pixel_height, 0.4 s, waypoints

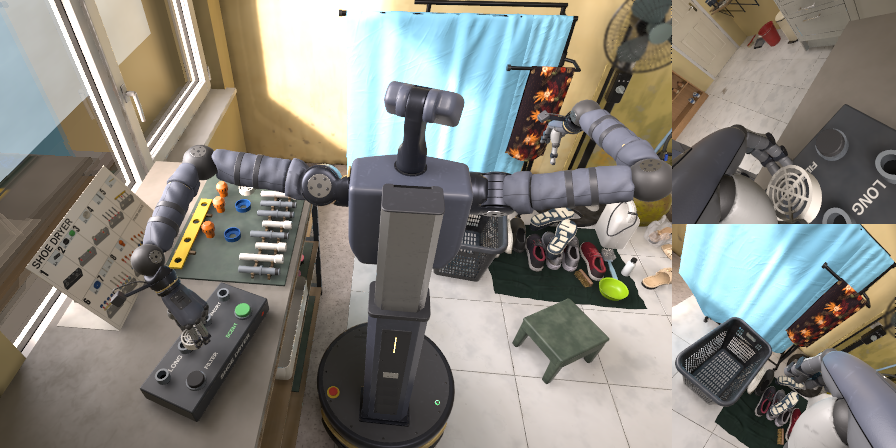R 670 851 1206, 0 100 0, 11 0 99, 96, tips 15 -12 123, 21 106 124, 4 106 125, -13 107 122, -28 104 102. L -370 975 615, 0 100 0, -79 0 61, 50, tips 14 -14 124, 24 -79 125, 7 -79 125, -10 -42 56, -22 -42 51. Base. Camera 1113, -1 70 72, 100 1 0

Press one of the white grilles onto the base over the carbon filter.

R548149262500500500500 L191365121500501500485t503477496i499512499m500510498r500500500l500500500 B500500500
